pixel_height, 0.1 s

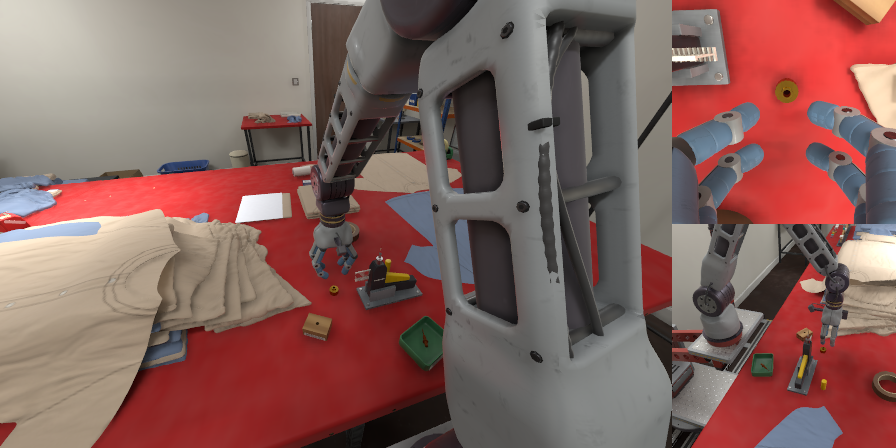R -7 446 458, 0 100 0, -96 0 -28, 35, tips 19 -25 146, 18 26 146, -18 25 146, -18 -25 147. Base. Camera 527, 0 55 83, 100 0 0

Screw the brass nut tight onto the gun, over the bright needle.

R331273055500500500499t500500500i500500500m500500500r500500500 B500500500
